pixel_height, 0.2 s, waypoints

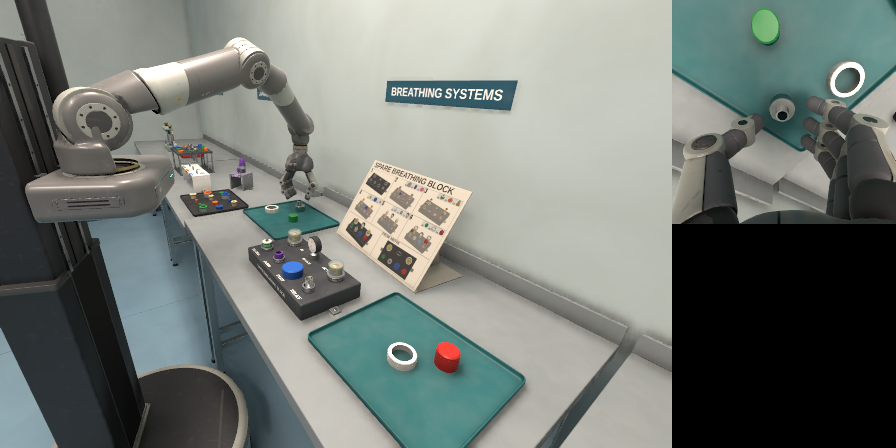R -141 406 1274, -3 100 1, -95 -3 32, 53, tips 0 -40 176, 30 37 178, 0 37 178, -30 37 178. Base. Camera 487, 2 39 92, 100 -4 0

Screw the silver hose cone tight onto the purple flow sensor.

R298193081500500500501t500500500i500501500m500500500r500501500
